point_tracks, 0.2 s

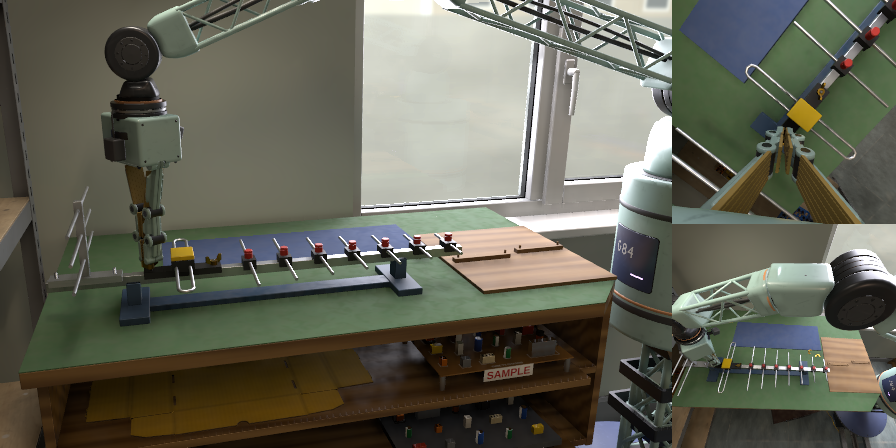R -330 45 1153, -1 96 30, 73 21 -65, 3. Base. Camera 1293, 0 -96 -29
0: (144.1, 182.9, 1.117)
1: (146.0, 247.1, 1.160)
2: (153.0, 250.1, 1.146)
base: (0.000, 0.000, 0.000)

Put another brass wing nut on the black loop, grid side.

0: (144.1, 183.6, 1.116)
1: (148.5, 247.7, 1.161)
2: (150.7, 251.1, 1.143)
